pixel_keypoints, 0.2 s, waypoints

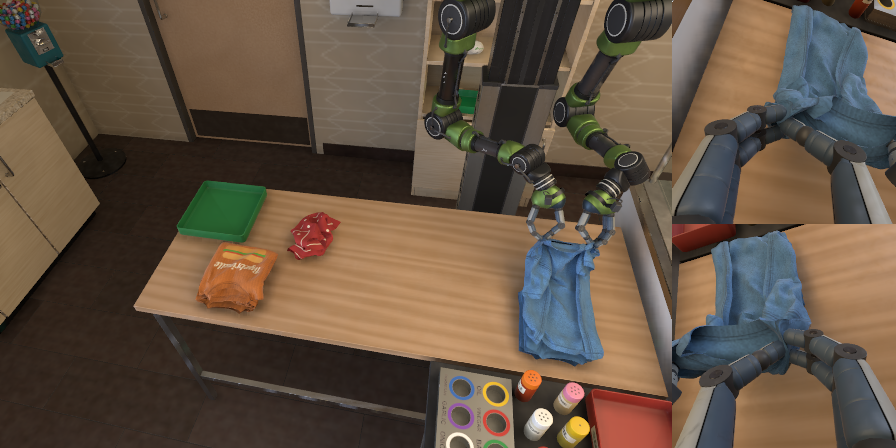R 616 38 1336, -8 99 13, -94 -12 33, 0, tips 0 -7 141, 12 8 144, -12 10 144. L 748 55 1310, -11 98 14, -99 -11 4, 0, tips 0 5 140, 12 -6 144, -12 -6 144. Base. Camera 1190, -6 -68 -73

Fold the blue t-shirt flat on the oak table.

R710458500t500520489i500482491m500483492 L761466500750526500757527500t500481488i500517491m500518490 B470506500
